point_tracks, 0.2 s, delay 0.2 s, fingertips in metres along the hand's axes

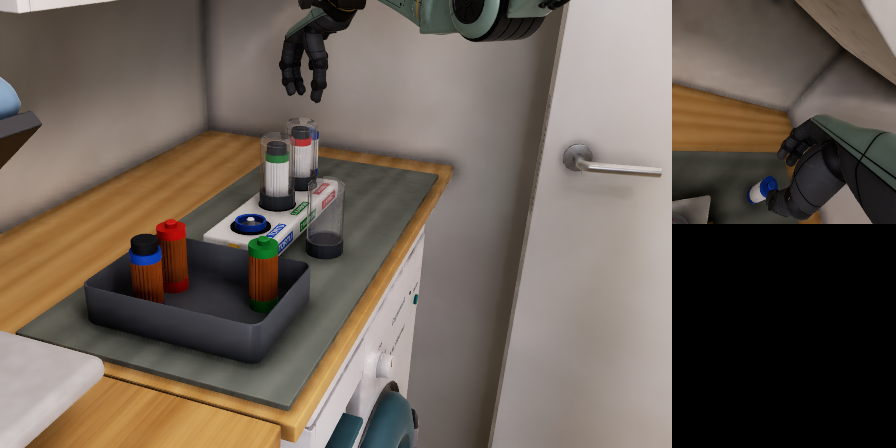R -57 -256 1275, -4 92 39, -58 -34 74, 48, tips 19 22 149, 31 90 150, 8 90 150, -13 48 79. Camera 474, 4 -91 -41
0: (306.2, 22.6, 1.227)
1: (314.7, 91.7, 1.249)
2: (295.2, 84.7, 1.300)
3 thumb: (0.019, 0.022, 0.149)
4 index: (0.031, 0.090, 0.150)
5 middle: (0.008, 0.090, 0.150)
6 ring: (-0.013, 0.048, 0.079)

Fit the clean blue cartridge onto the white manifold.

0: (311.1, 45.9, 1.266)
1: (317.6, 112.6, 1.288)
2: (300.3, 104.4, 1.341)
4 index: (0.031, 0.089, 0.150)
6 ring: (-0.013, 0.049, 0.079)
